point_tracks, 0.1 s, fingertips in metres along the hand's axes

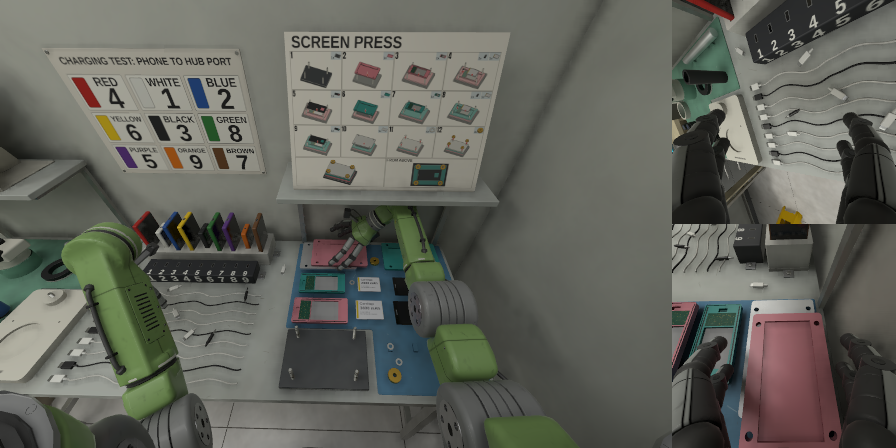R 3 75 799, -69 52 50, 2 -68 74, 126, tips 18 -72 147, 18 71 147, -18 71 147, -18 -71 147. L -490 168 586, -47 49 74, 81 57 13, 126, tips 18 74 147, 18 -74 146, -18 -74 146, -18 74 147. Base. Camera 650, 0 -74 -68
0: (363.8, 226.9, 0.740)
1: (335.5, 264.2, 0.745)
2: (336.1, 230.3, 0.853)
3 thumb: (0.018, -0.072, 0.147)
4 index: (0.018, 0.071, 0.147)
5 middle: (-0.018, 0.071, 0.147)
6 ring: (-0.018, -0.071, 0.147)
10: (118.8, 277.3, 0.498)
11: (155.8, 310.3, 0.596)
12: (98.8, 277.3, 0.576)
13 thumb: (0.018, 0.074, 0.147)
14 index: (0.018, -0.074, 0.146)
15 middle: (-0.018, -0.074, 0.146)
16 ring: (-0.018, 0.074, 0.147)
base: (0.000, 0.000, 0.000)

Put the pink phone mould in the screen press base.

0: (363.8, 227.2, 0.740)
1: (335.5, 264.4, 0.746)
2: (336.2, 230.5, 0.854)
6 ring: (-0.018, -0.072, 0.147)
10: (118.8, 277.3, 0.498)
11: (155.8, 310.3, 0.596)
12: (98.8, 277.4, 0.576)
15 middle: (-0.018, -0.074, 0.147)
